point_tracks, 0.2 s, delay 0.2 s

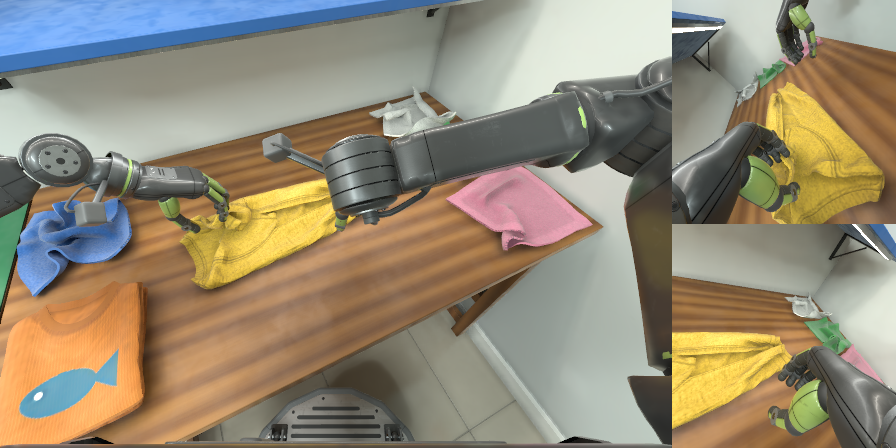R 19 -18 495, -16 56 81, 37 -73 57, 37, tips 15 21 124, 21 73 126, 4 73 125, -13 73 122, -28 75 109. L -241 -6 542, 12 60 79, -85 47 -23, 36, tips 15 -21 124, 21 -72 125, 4 -72 125, -12 -73 121, -28 -75 109. Base. Head 0 52. Camera 486, 0 -62 -78
0: (362.1, 161.4, 0.398)
1: (339.8, 224.5, 0.479)
2: (351.3, 201.3, 0.512)
3: (0.015, 0.021, 0.124)
4: (0.021, 0.073, 0.126)
5: (0.004, 0.073, 0.125)
6: (-0.013, 0.073, 0.122)
7: (-0.028, 0.075, 0.109)
10: (170.3, 172.8, 0.446)
11: (192.7, 226.6, 0.535)
12: (221.0, 212.6, 0.548)
13: (0.015, -0.021, 0.124)
14: (0.021, -0.072, 0.125)
15: (0.004, -0.072, 0.125)
16: (-0.012, -0.073, 0.121)
17: (-0.028, -0.075, 0.109)
base: (0.000, 0.000, 0.000)
head: (-0.001, 0.899)

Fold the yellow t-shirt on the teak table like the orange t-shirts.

0: (388.2, 155.7, 0.405)
1: (363.6, 219.7, 0.486)
2: (372.0, 196.6, 0.518)
6: (-0.012, 0.072, 0.122)
10: (193.2, 182.2, 0.451)
11: (206.0, 234.7, 0.537)
12: (234.5, 221.4, 0.554)
14: (0.021, -0.073, 0.126)
15: (0.004, -0.072, 0.126)
head: (0.001, 0.899)
